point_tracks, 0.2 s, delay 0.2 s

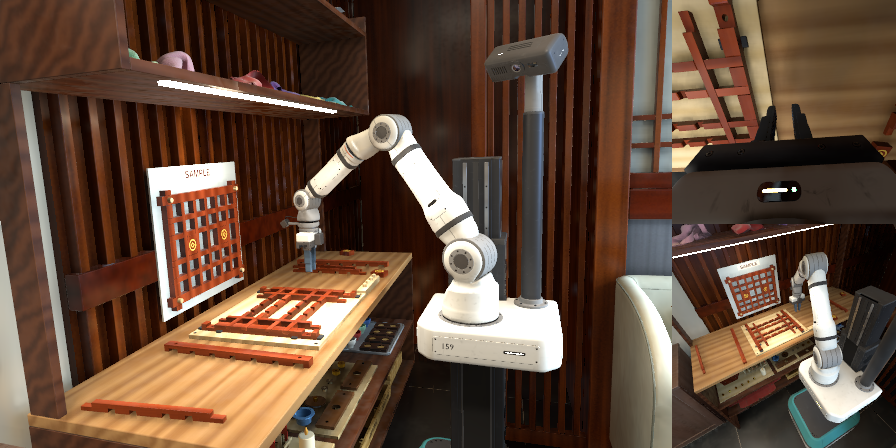R -84 142 1603, 4 99 15, 32 -16 93, 22. Base. Camera 455, -5 -99 -15
0: (307.8, 230.2, 1.585)
1: (307.3, 267.6, 1.584)
2: (312.0, 264.6, 1.623)
base: (0.000, 0.000, 0.000)

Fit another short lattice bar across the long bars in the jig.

0: (315.9, 225.2, 1.681)
1: (315.4, 260.4, 1.680)
2: (319.7, 257.7, 1.719)
